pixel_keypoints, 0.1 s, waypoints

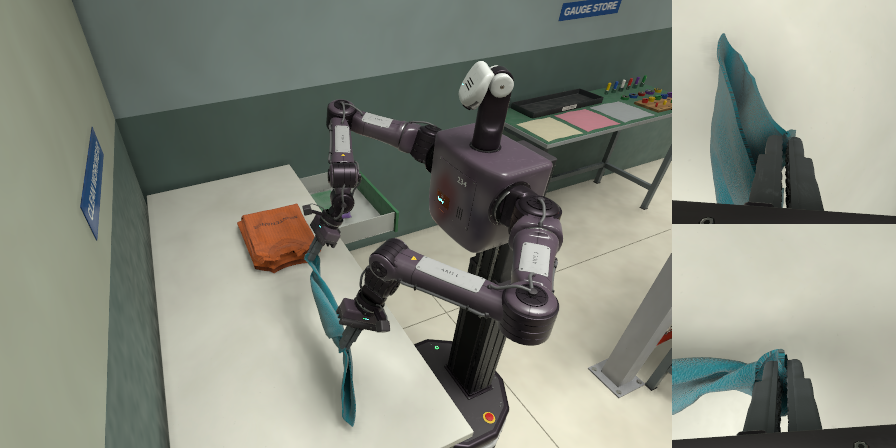R -77 98 1299, -46 81 36, -36 -54 76, 5. L 24 299 1043, -40 82 41, -90 -26 -35, 3. Base. Camera 1921, -3 -80 -60

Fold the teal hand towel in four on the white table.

R484484475465533473462528468 L532602460506657458511659456 B500500500
